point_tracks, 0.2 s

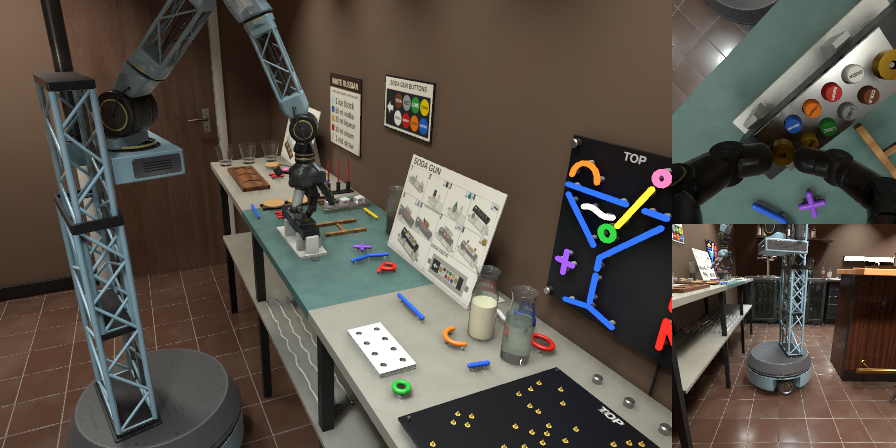R -91 -21 1505, 0 93 38, 39 -35 85, 16, tips 0 -22 158, 30 119 162, 0 18 160, -30 125 157. Base. Camera 1554, 0 -93 -37
0: (304.4, 178.8, 1.460)
1: (302.8, 218.1, 1.490)
2: (308.0, 214.2, 1.521)
3: (0.000, -0.022, 0.158)
4: (0.030, 0.119, 0.162)
5: (0.000, 0.018, 0.160)
6: (-0.030, 0.125, 0.157)
base: (0.000, 0.000, 0.000)

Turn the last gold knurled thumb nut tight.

0: (304.5, 178.8, 1.461)
1: (302.9, 218.0, 1.492)
2: (308.1, 214.3, 1.520)
3: (0.000, -0.022, 0.157)
4: (0.030, 0.124, 0.156)
5: (0.000, 0.015, 0.160)
6: (-0.030, 0.124, 0.157)
